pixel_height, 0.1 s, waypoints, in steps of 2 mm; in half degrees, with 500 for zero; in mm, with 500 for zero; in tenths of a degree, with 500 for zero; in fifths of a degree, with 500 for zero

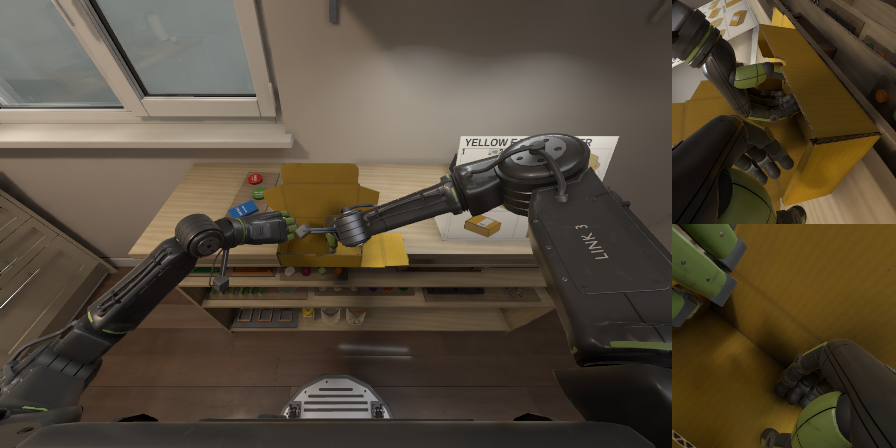R -15 539 397, -11 99 0, -14 -1 99, 31, tips 15 23 125, 21 70 125, 4 69 125, -12 71 121, -28 73 109. L -158 478 393, -5 71 70, -100 0 -6, 35, tips 14 -23 124, 22 -72 125, 3 -72 125, -13 -72 121, -28 -72 110. Base. Head 0 49. Camera 1407, 0 75 66, 100 0 0

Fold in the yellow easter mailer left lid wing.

R331246428500501501503t500501500i500500500m500509503l500500500 L261227478478480495516t501508501i500492500m501492500r500492500l500490499 B500500500 E497497
